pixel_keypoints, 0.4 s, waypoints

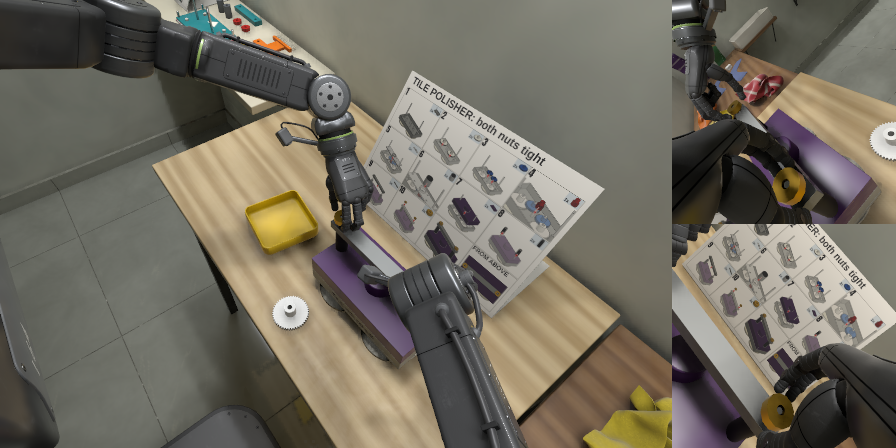R 144 117 612, -1 63 78, 60 -62 51, 36, tips 12 15 104, 20 64 105, 5 64 105, -9 34 55, -18 33 49. L 9 -15 717, -5 62 78, -46 -71 54, 36, tips 12 -15 105, 20 -64 106, 5 -64 105, -8 -34 54, -18 -33 49. Base. Camera 724, 0 -62 -79

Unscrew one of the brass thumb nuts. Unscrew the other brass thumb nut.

R613547496579626507611600490t500500500i500500500m500501500r500500499l501500500 L509410497504471496506503493t500500500i500500500m500499500r500500501l501501501 B500500500
